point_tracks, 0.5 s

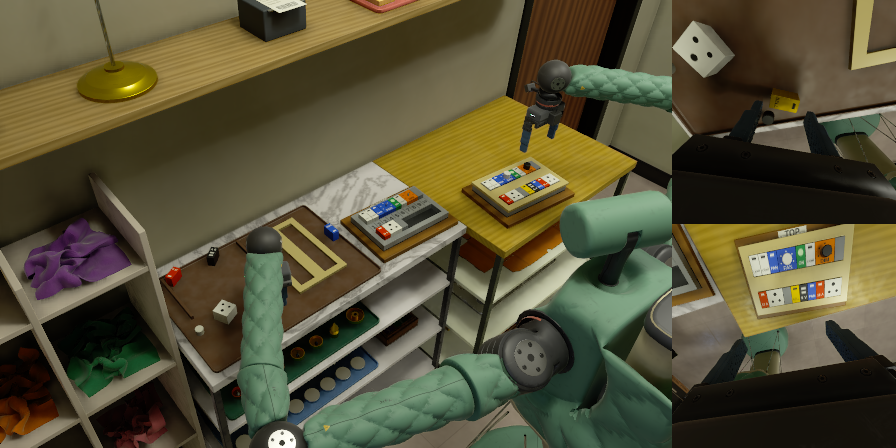R 593 -245 1812, 0 75 66, 81 -39 43, 110. L -169 204 1597, 0 75 67, 97 -17 19, 59. Base. Camera 2130, 0 -75 -67
0: (545.9, 104.1, 1.732)
1: (521.7, 147.2, 1.784)
2: (551.2, 132.6, 1.840)
10: (266.2, 269.6, 1.518)
11: (284.7, 298.8, 1.605)
12: (254.8, 304.8, 1.590)
base: (0.000, 0.000, 0.000)

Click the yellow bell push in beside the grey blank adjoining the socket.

10: (267.2, 275.7, 1.530)
11: (285.1, 304.1, 1.619)
12: (255.5, 310.1, 1.603)
